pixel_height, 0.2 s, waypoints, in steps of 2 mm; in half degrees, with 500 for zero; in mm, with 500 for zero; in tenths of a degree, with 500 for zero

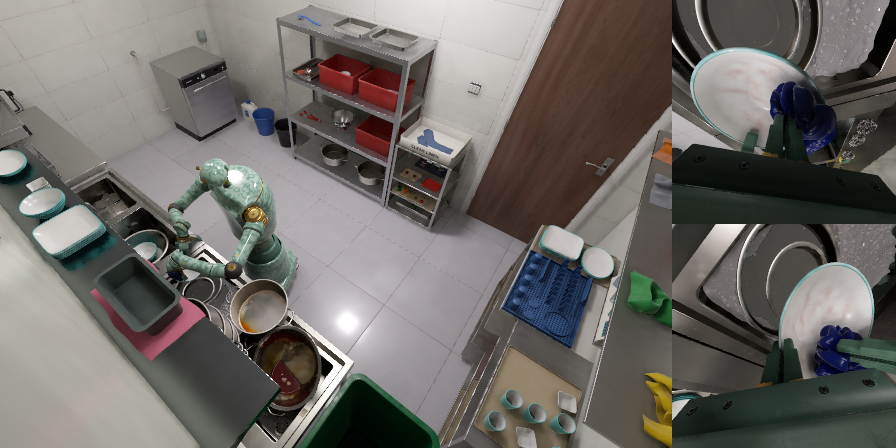R -873 1604 1078, -7 88 -47, 36 -42 -83, 3. L -874 1577 984, -36 90 26, -87 -23 -43, 5. Base. Camera 2499, 1 76 65, 100 -1 0

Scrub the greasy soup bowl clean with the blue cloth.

R185258448500497499497 L184275459498498501499 B500500500
